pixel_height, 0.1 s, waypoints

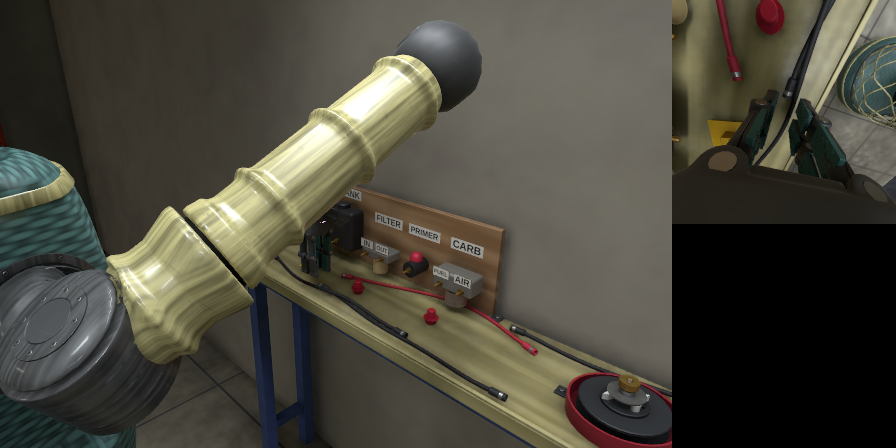R -56 508 1039, 0 100 0, -70 0 -71, 26. Camera 565, -1 36 93, 100 2 0

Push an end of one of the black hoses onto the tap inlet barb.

R308260055500506500500
